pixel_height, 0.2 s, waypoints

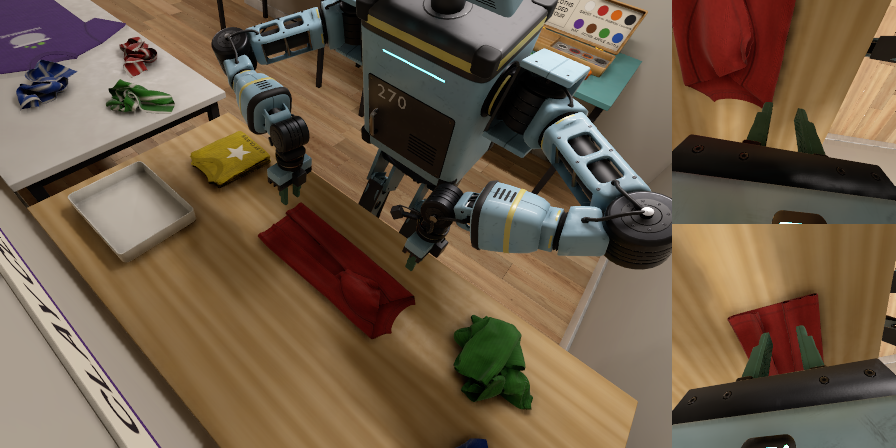R -54 734 676, 1 100 0, 68 0 73, 33. L 268 731 484, 0 100 1, 68 -1 73, 30. Base. Camera 844, 8 78 62, 100 -10 0

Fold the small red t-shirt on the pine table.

R290195109500500500500 L414260112500500500500 B502527501
